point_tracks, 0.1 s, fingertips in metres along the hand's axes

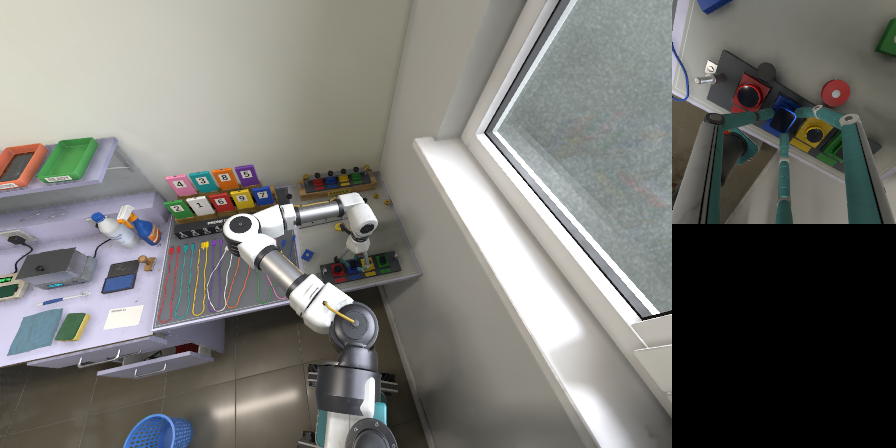R 73 162 1035, -4 60 80, 97 -16 16, 37, tips 0 -24 199, 22 13 199, -22 13 199. Base. Head -84 56. Camera 997, 0 -55 -83
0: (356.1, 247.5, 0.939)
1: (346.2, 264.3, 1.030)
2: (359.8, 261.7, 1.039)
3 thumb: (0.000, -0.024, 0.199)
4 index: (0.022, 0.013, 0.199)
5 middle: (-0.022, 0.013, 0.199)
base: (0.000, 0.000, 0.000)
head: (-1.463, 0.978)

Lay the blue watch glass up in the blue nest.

0: (356.1, 247.9, 0.942)
1: (348.0, 264.3, 1.034)
2: (358.0, 262.4, 1.041)
3 thumb: (0.000, -0.015, 0.197)
4 index: (0.012, 0.006, 0.197)
5 middle: (-0.012, 0.007, 0.197)
head: (-1.461, 0.978)
